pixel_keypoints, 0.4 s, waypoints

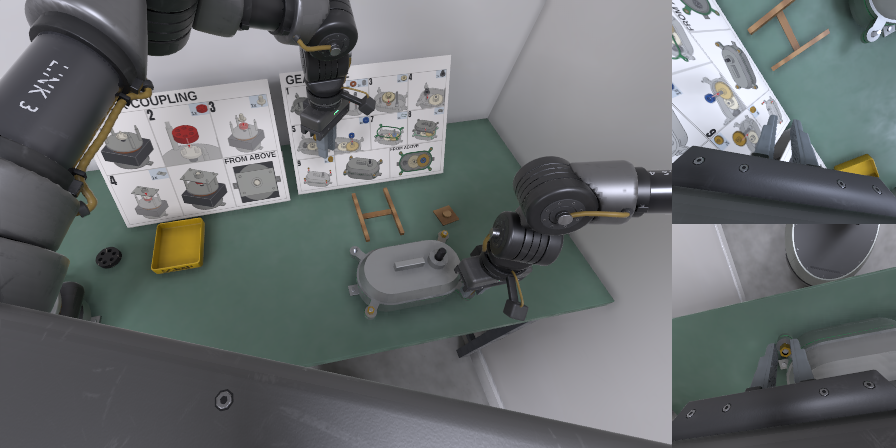R 277 133 629, 0 54 84, -98 17 -11, 19. L -20 -171 697, 0 54 84, -54 71 -46, 20. Base. Head 11 57. Camera 676, 0 -54 -84

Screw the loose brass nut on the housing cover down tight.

R660559497638586508629608488 L488317499485394499495378499 B500500500
